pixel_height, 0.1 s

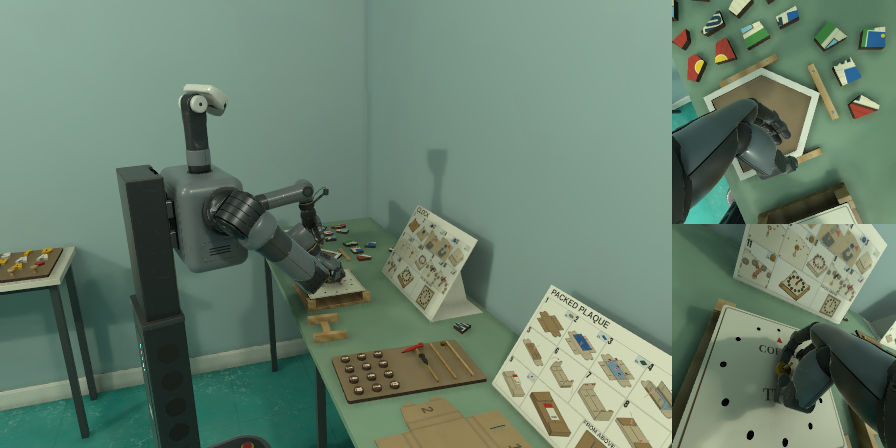R -34 790 1673, -1 100 7, 99 2 -13, 7, tips 16 30 107, 25 61 108, 6 45 63, -13 42 56. L -75 722 1951, 42 70 -58, 28 -70 -65, 29, tips 17 -24 124, 26 -69 125, 6 -70 125, -15 -70 121. Base. Camera 830, -1 32 95, 100 2 0

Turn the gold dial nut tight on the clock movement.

R329283040499513500493t502505498i500495498m500500500r500500500 L320238108500500500499t500500500i500499500m500500500r500500500 B500500500
